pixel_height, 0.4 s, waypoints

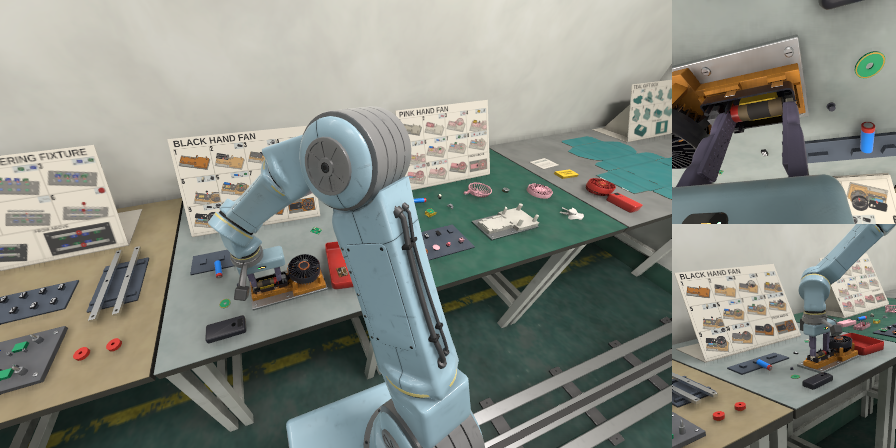R -198 533 393, 0 100 1, -95 0 -31, 49. Base. Camera 584, 0 66 75, 100 0 0

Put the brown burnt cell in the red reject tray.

R255272080500500500495 B500500500
